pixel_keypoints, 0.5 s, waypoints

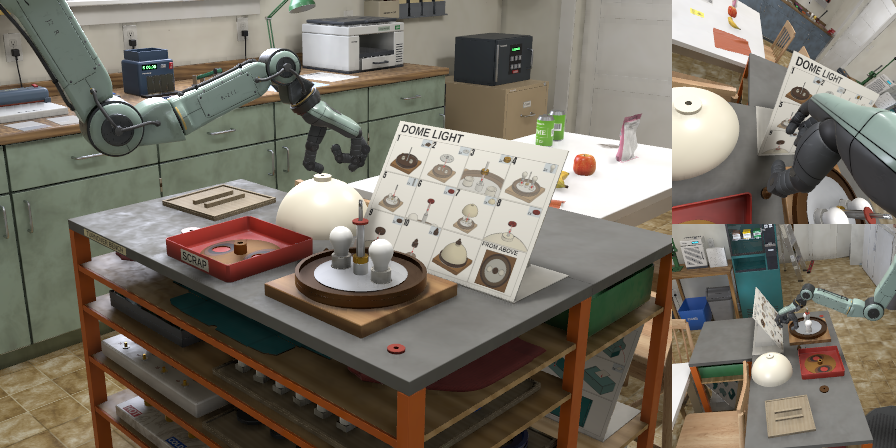R 1 -111 1689, -1 93 38, 97 -8 22, 33, tips 21 20 133, 21 92 134, 8 52 90, -13 48 79. Base. Camera 606, -1 -95 -31

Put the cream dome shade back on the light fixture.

R485338612473415605498412605t500500500i500500500m500500499r500500500 B500500500
